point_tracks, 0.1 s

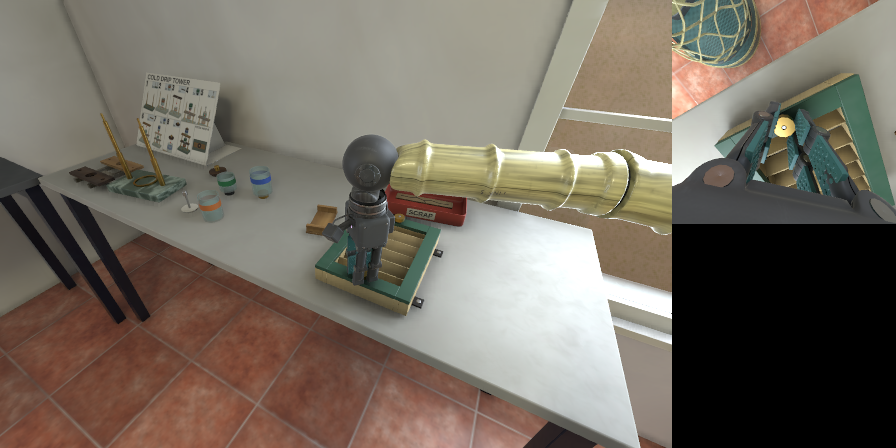R 53 91 606, 0 80 60, -29 -57 77, 21. Base. Camera 497, 0 -81 -59
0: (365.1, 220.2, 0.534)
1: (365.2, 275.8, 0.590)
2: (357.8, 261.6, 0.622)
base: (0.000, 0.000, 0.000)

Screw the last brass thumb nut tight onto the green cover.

0: (366.1, 220.2, 0.534)
1: (361.3, 274.5, 0.593)
2: (362.6, 262.7, 0.619)
